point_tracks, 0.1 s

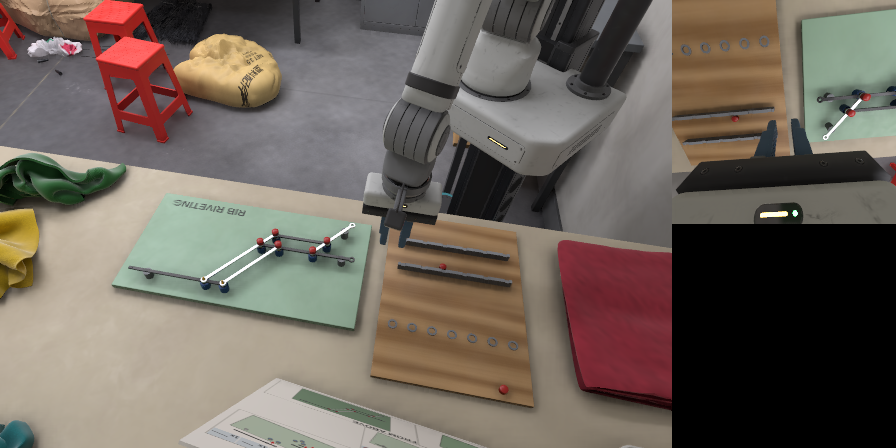R 96 23 718, -3 64 77, -98 -16 10, 20. Base. Camera 650, 2 -63 -77
0: (403.0, 186.4, 0.626)
1: (404.2, 238.6, 0.716)
2: (380.4, 234.7, 0.720)
base: (0.000, 0.000, 0.000)

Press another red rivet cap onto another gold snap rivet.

0: (435.9, 189.3, 0.625)
1: (433.3, 241.2, 0.716)
2: (409.3, 237.3, 0.720)
